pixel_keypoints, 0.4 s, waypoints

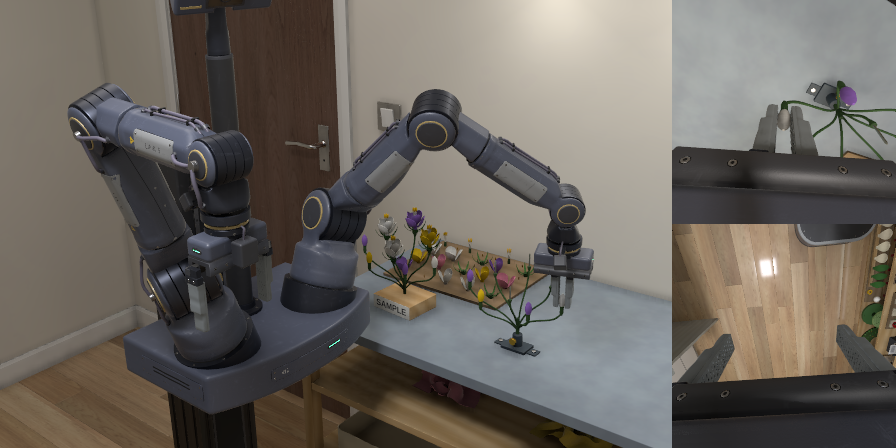R -147 120 1255, 4 93 36, 67 -30 68, 110. L 468 159 1796, 10 88 47, -92 -11 39, 13. Base. Camera 973, -4 -93 -36

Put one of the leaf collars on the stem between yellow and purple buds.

R391507500364647500430598500 L725537499706608504741615495 B500500500
